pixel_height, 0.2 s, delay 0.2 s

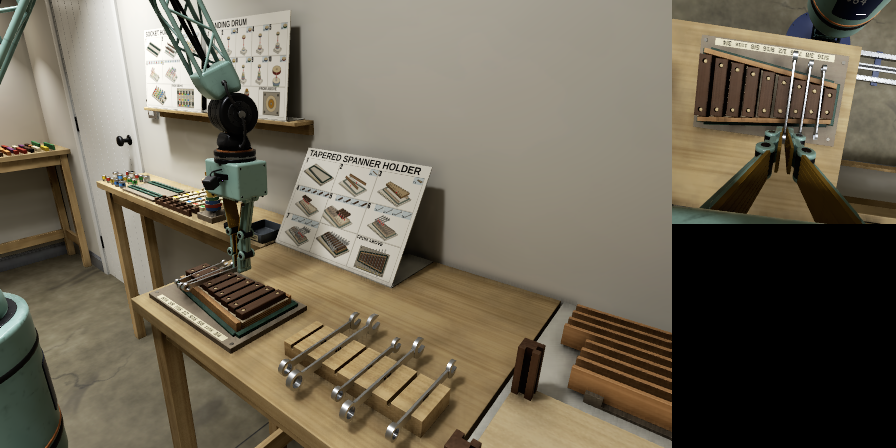R -225 420 895, -2 100 -4, -76 1 65, 5. Base. Camera 481, 0 34 94, 100 1 0

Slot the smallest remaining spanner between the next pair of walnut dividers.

R240262057503500497495 B500500500
